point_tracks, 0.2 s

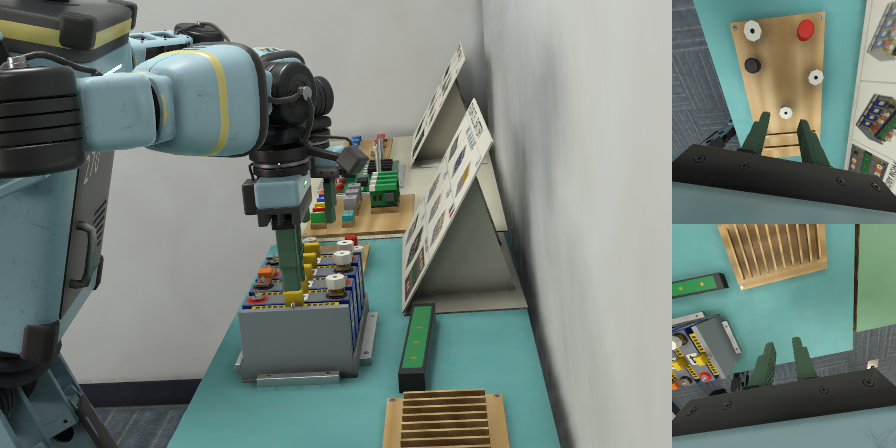R -49 59 1200, 9 97 24, -9 25 -96, 24. L -32 -15 1862, 9 96 26, 91 3 -41, 39. Base. Camera 572, -9 -96 -26
0: (281.4, 171.5, 1.170)
1: (294.6, 269.0, 1.221)
2: (289.6, 280.6, 1.178)
10: (310.7, 147.7, 1.832)
11: (332.1, 214.8, 1.850)
12: (301.9, 214.0, 1.875)
base: (0.000, 0.000, 0.000)

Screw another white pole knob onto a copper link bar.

0: (281.3, 171.4, 1.171)
1: (294.4, 268.9, 1.221)
2: (289.4, 280.5, 1.178)
10: (306.9, 150.2, 1.886)
11: (329.1, 214.2, 1.912)
12: (297.1, 215.8, 1.921)
